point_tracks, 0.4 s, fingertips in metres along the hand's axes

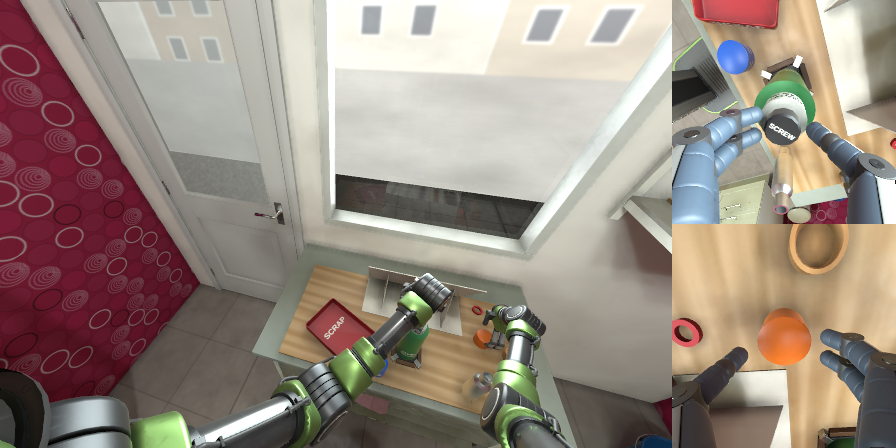R 580 417 916, 0 76 66, -24 64 -73, 70, tips 0 -44 145, 12 43 147, -12 43 147. L 274 312 778, -3 77 63, 67 -45 59, 42, tips 0 31 145, 12 -29 146, -12 -29 146. Base. Camera 1002, 0 -75 -66
0: (501.5, 316.7, 0.837)
1: (484.6, 321.3, 0.949)
2: (490.0, 344.3, 0.883)
3 thumb: (0.000, -0.044, 0.145)
4 index: (0.012, 0.043, 0.147)
5 middle: (-0.012, 0.043, 0.147)
10: (430.1, 298.0, 0.702)
11: (424.0, 312.9, 0.796)
12: (415.0, 326.1, 0.759)
13 thumb: (0.000, 0.031, 0.145)
14 index: (0.012, -0.029, 0.146)
15 middle: (-0.012, -0.029, 0.146)
base: (0.000, 0.000, 0.000)

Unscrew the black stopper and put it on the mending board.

0: (501.6, 316.7, 0.837)
1: (484.6, 321.3, 0.949)
2: (490.1, 344.5, 0.882)
3 thumb: (0.000, -0.045, 0.145)
4 index: (0.012, 0.044, 0.147)
10: (430.3, 298.0, 0.702)
11: (423.9, 313.4, 0.794)
12: (415.3, 325.6, 0.761)
13 thumb: (0.000, 0.027, 0.145)
14 index: (0.012, -0.025, 0.146)
15 middle: (-0.012, -0.026, 0.146)
